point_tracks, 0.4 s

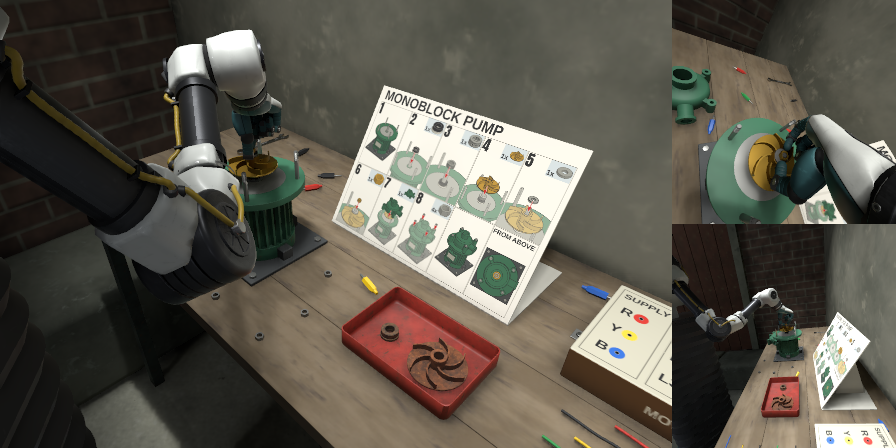R -149 -126 878, 2 83 56, 0 -56 83, 9, tips 18 30 106, 19 64 108, 7 43 64, -10 40 58, -22 40 52. Base. Camera 592, -1 -82 -57
0: (243.9, 87.5, 0.810)
1: (251.0, 156.6, 0.866)
2: (253.3, 149.5, 0.890)
3: (0.018, 0.030, 0.106)
4: (0.019, 0.064, 0.108)
5: (0.007, 0.043, 0.064)
6: (-0.010, 0.040, 0.058)
7: (-0.022, 0.040, 0.052)
base: (0.000, 0.000, 0.000)

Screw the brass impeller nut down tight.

0: (243.3, 86.8, 0.811)
1: (254.9, 154.1, 0.872)
2: (247.3, 150.5, 0.884)
3: (0.017, 0.034, 0.106)
4: (0.018, 0.059, 0.108)
5: (0.006, 0.043, 0.074)
6: (-0.010, 0.040, 0.067)
7: (-0.021, 0.039, 0.060)
